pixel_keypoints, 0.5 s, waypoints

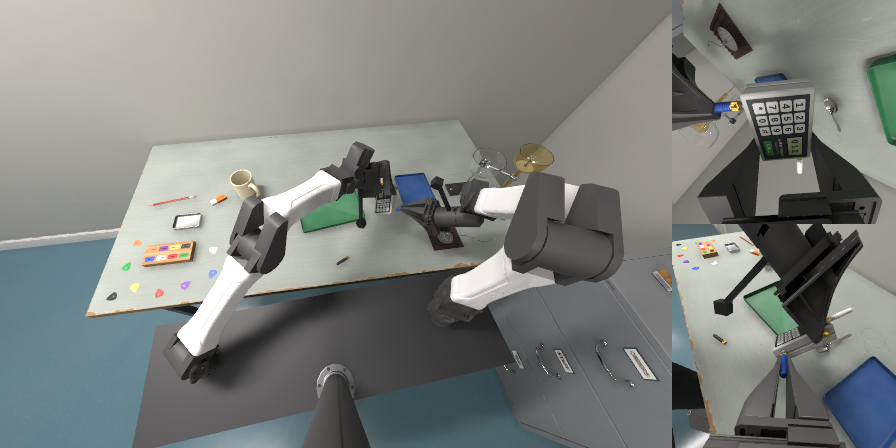R 209 -49 688, -70 0 71, 47 -75 47, 8. L 164 -98 746, 70 -8 71, -71 1 71, 65. Camera 729, 0 -50 -87

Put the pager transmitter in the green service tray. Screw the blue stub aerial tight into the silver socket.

R607471500565486503568465499 L526454500538457495558453505
